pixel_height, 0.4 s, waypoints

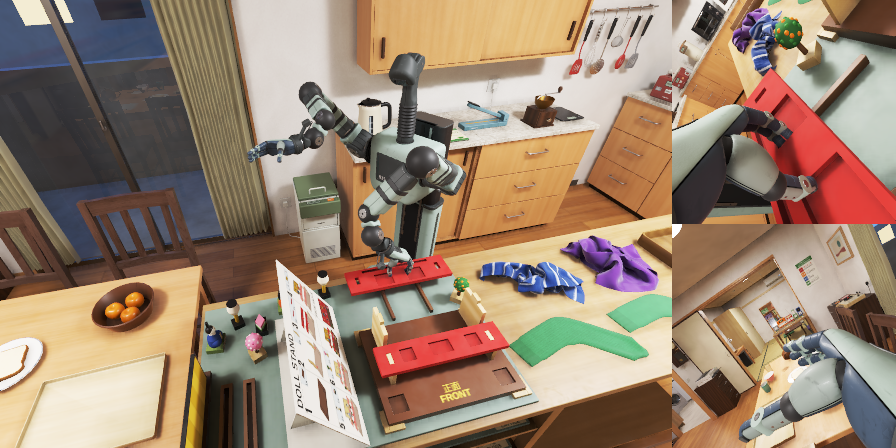R -236 483 958, -30 8 -95, -95 -8 30, 81, tips 13 -10 103, 18 89 104, 3 90 105, -11 90 102. L 189 866 823, 1 100 -1, -97 1 -23, 46, tips 13 -8 105, 20 -66 105, 6 -66 105, -9 -35 47. Base. Camera 942, -2 62 79, 100 3 0

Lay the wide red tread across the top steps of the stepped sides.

R264156459500500500500 L412265189500500500485t501482498i499510499m500509498r500500500 B500500500
